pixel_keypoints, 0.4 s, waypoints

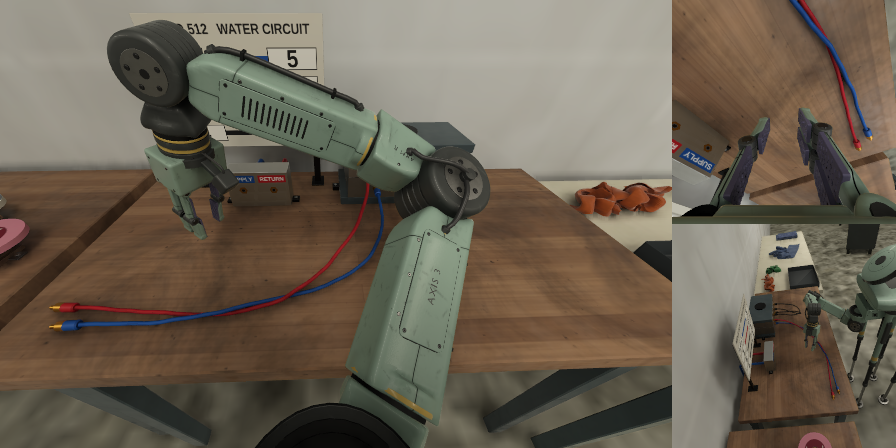R -236 -10 437, -20 66 72, -52 56 -65, 36. Base. Head -2 40. Camera 417, 0 -76 -64

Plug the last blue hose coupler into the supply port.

R238459387286530398257567372
